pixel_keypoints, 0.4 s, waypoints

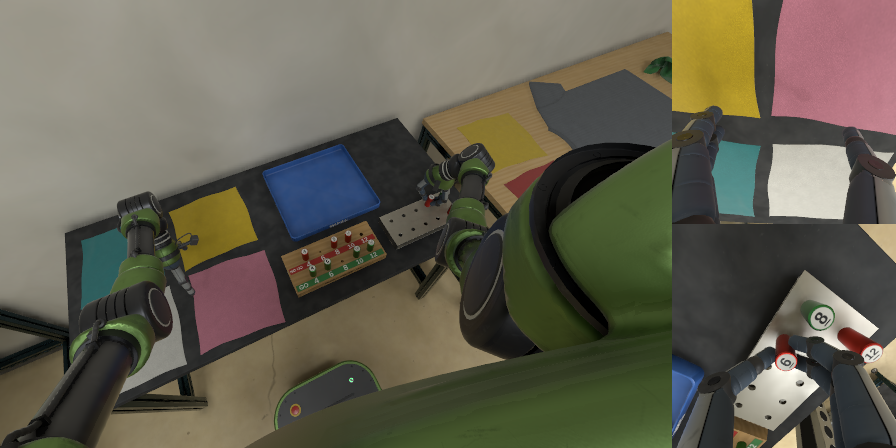R 321 -86 1061, 0 51 86, 90 38 -22, 12, tips 0 -16 144, 12 14 146, -12 13 146. L -445 133 917, 0 50 86, 43 78 -45, 126, tips 0 75 145, 12 -74 147, -12 -74 147. Base. Camera 945, 0 -50 -86

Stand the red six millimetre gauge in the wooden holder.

R607406433593443438600446441t500513494i500489496m500490496 L330540500 B500500500
